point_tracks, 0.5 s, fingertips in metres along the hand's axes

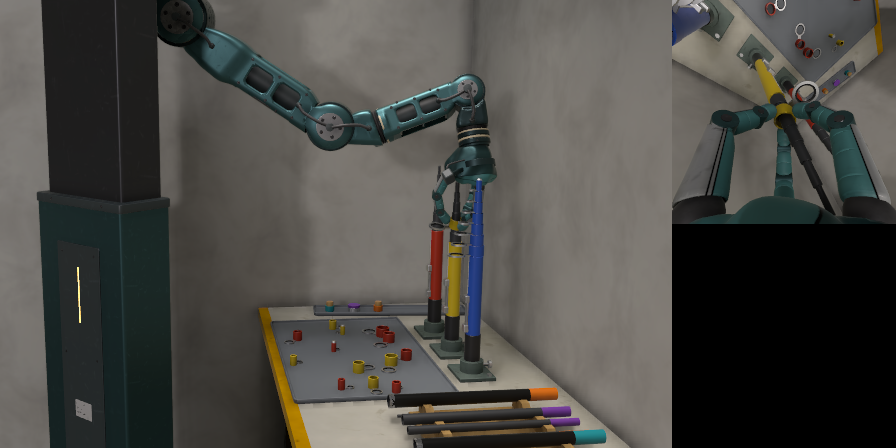R 238 -10 1671, -16 86 49, -38 -51 77, 24, tips 0 -19 152, 18 10 153, -19 11 153. Base. Camera 548, 1 -99 -17
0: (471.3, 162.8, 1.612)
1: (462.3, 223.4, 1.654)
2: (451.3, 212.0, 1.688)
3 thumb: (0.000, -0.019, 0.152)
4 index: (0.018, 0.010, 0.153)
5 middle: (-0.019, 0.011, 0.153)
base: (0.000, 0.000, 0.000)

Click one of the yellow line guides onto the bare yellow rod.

0: (473.4, 176.9, 1.609)
1: (460.1, 233.4, 1.663)
2: (453.1, 224.9, 1.684)
3 thumb: (0.000, -0.018, 0.152)
4 index: (0.012, 0.009, 0.151)
5 middle: (-0.014, 0.009, 0.151)
